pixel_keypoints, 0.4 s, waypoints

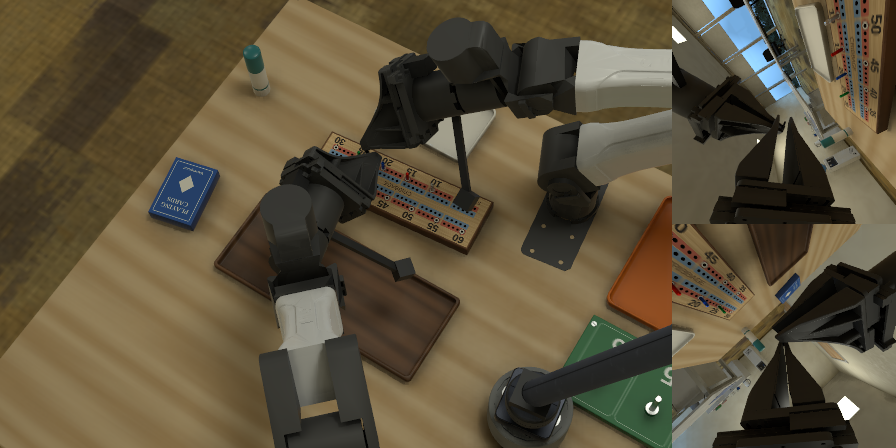R 43 -101 1308, -84 11 53, -44 43 -79, 3. L 45 -76 1313, 33 -79 52, -59 27 77, 13. Camera 2055, -9 -44 -89

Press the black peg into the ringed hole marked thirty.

R619357499537374498530383501 L504521500529412496539404504
